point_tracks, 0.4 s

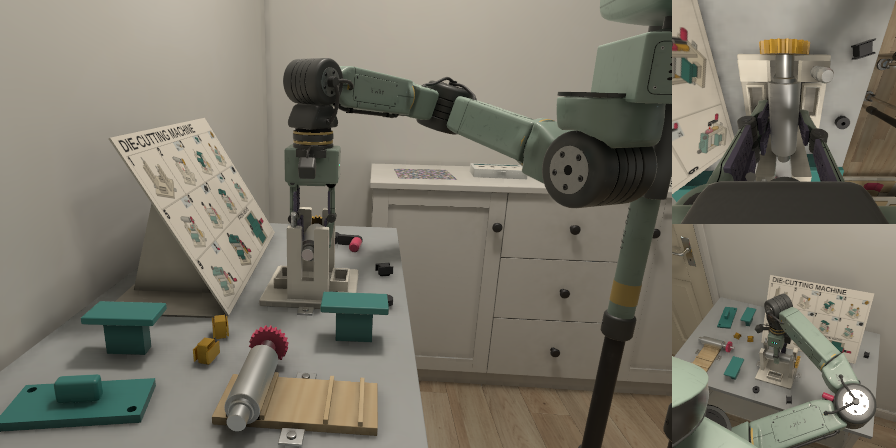R -38 20 792, -2 96 29, 100 4 -7, 35. Base. Camera 1118, 2 -96 -28
0: (312.2, 163.0, 0.757)
1: (295.6, 234.1, 0.793)
2: (328.6, 235.4, 0.790)
base: (0.000, 0.000, 0.000)

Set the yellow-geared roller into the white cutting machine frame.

0: (312.7, 180.7, 0.765)
1: (299.0, 250.4, 0.801)
2: (326.1, 251.5, 0.798)
